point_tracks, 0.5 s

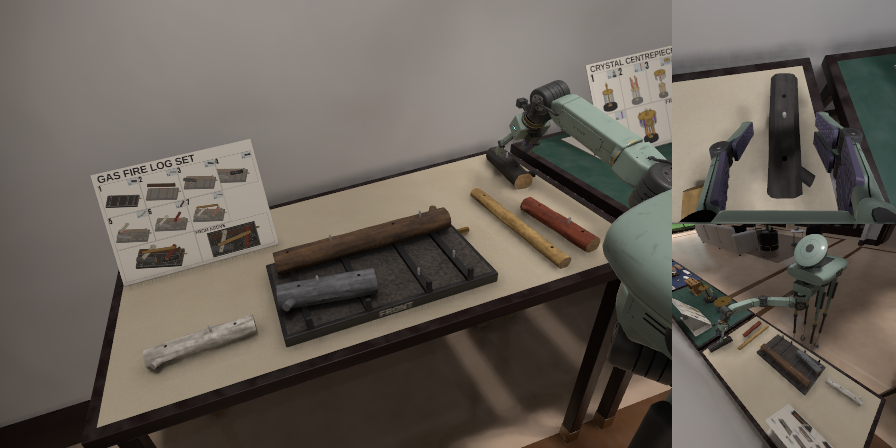R 536 -231 1296, 2 34 94, 98 -17 4, 76. Base. Camera 711, -12 -82 -57
0: (528.4, 124.5, 1.183)
1: (497.0, 149.1, 1.294)
2: (527.9, 143.9, 1.297)
base: (0.000, 0.000, 0.000)

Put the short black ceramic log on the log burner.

0: (526.3, 133.8, 1.201)
1: (495.8, 157.3, 1.313)
2: (526.2, 151.9, 1.316)
